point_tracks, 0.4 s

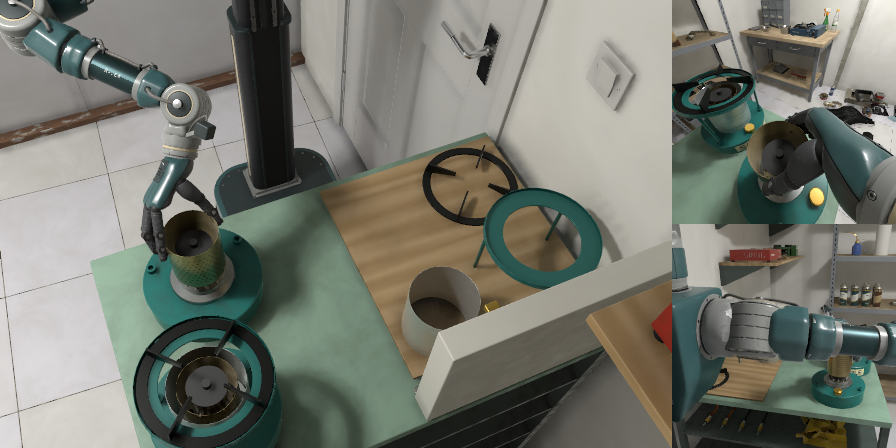R -252 20 1195, 37 83 43, -78 53 -34, 95, tips 15 -8 124, 21 105 124, 4 99 126, -12 97 121, -28 98 106. Base. Camera 1212, 3 -55 -84
0: (155.4, 175.3, 1.144)
1: (216.7, 217.5, 1.215)
2: (160.0, 252.9, 1.176)
3: (0.015, -0.008, 0.124)
4: (0.021, 0.105, 0.124)
5: (0.004, 0.099, 0.126)
6: (-0.012, 0.097, 0.121)
7: (-0.028, 0.098, 0.106)
base: (0.000, 0.000, 0.000)

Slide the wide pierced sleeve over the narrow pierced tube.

0: (159.3, 186.9, 1.173)
1: (215.3, 229.8, 1.241)
2: (167.6, 259.9, 1.207)
3: (0.016, 0.018, 0.127)
4: (0.020, 0.087, 0.128)
5: (0.005, 0.086, 0.126)
6: (-0.012, 0.098, 0.121)
